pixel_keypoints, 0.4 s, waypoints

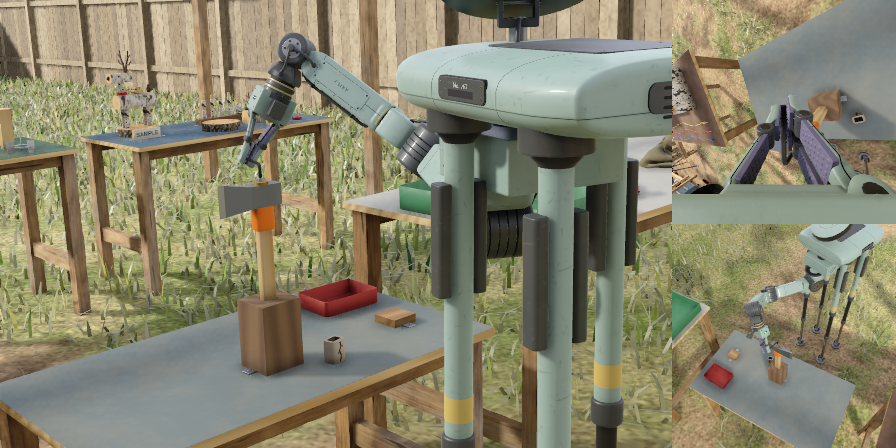R -188 -143 2048, -44 89 11, 82 34 46, 5. Base. Camera 784, -4 -97 -24

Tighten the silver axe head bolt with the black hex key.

R446321495418394504426400501 B500500500
